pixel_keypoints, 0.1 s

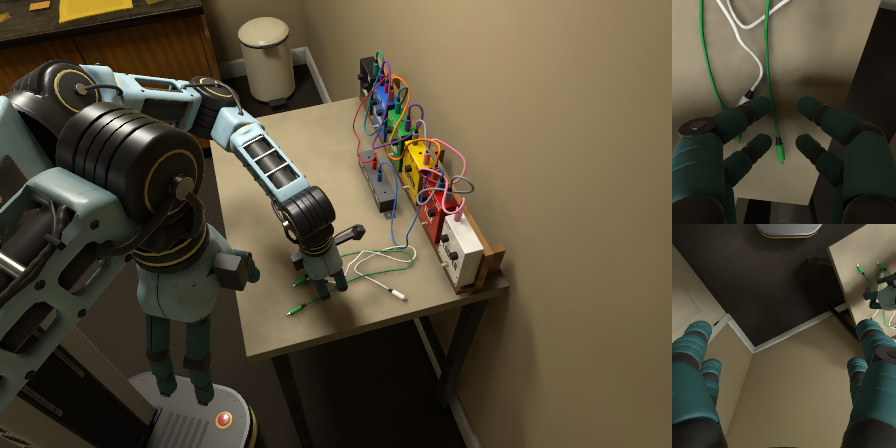R -123 99 494, 4 62 78, 23 -77 60, 112, tips 19 -66 131, 19 66 131, -19 66 131, -19 -66 131. L -18 113 963, 12 59 80, 42 70 -58, 19, tips 19 18 131, 19 -18 131, -19 -19 131, -19 19 131. Base. Camera 888, -4 -62 -78

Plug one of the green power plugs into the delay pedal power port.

R341544500349743500399566500 L459550493474614492464588495t500499500i500500500m500501500r500501500 B500500500
